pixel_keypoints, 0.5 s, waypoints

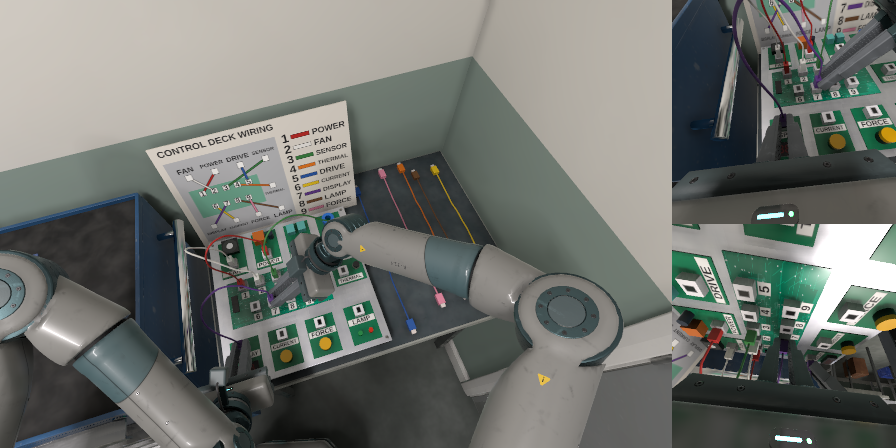R -132 162 771, -59 55 60, 28 83 -48, 15. L -197 258 719, -17 -24 96, 96 -28 10, 11. Base. Camera 805, -5 -49 -87

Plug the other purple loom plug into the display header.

R469569501439593505443621498 L398741501415679502395688501 B500500500
